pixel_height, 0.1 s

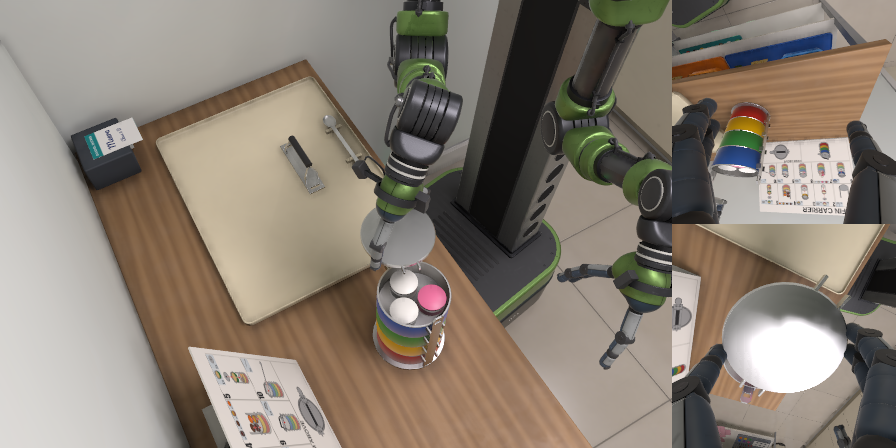R 64 879 534, 0 100 1, 55 -1 84, 117, tips 0 -67 146, 12 67 147, -12 67 147. L 364 936 404, -41 91 -8, 19 0 -98, 126, tips 0 75 145, 12 -74 147, -12 -74 147. Base. Camera 1139, -3 85 53, 100 4 0

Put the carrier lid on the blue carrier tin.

R411264248498482499485t500514503i500488502m500487503 L587315203 B500500500
